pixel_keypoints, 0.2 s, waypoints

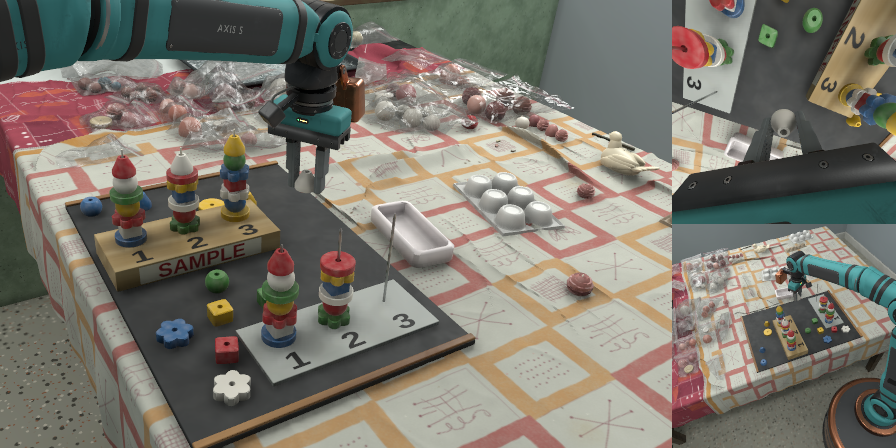R -44 -65 1023, -7 85 52, -92 -26 30, 32. Camera 636, 7 -85 -52

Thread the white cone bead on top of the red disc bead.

R492331423500456428472444427
